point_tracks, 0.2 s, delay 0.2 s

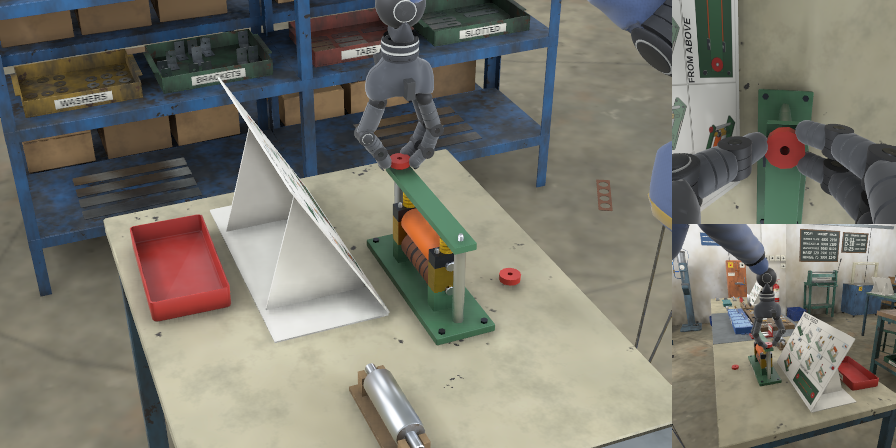R 104 -114 1751, 2 84 54, 95 -19 26, 24, tips 0 -25 176, 15 19 176, -15 23 177. Base. Camera 1034, -3 -84 -54
0: (398.6, 87.9, 1.686)
1: (385.5, 156.4, 1.745)
2: (410.1, 151.8, 1.756)
3: (0.000, -0.025, 0.176)
4: (0.015, 0.019, 0.176)
5: (-0.015, 0.023, 0.177)
base: (0.000, 0.000, 0.000)

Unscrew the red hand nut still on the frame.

0: (400.9, 87.7, 1.685)
1: (396.7, 157.9, 1.738)
2: (403.4, 150.3, 1.760)
3: (0.000, 0.004, 0.163)
4: (0.015, 0.002, 0.169)
5: (-0.015, 0.001, 0.169)
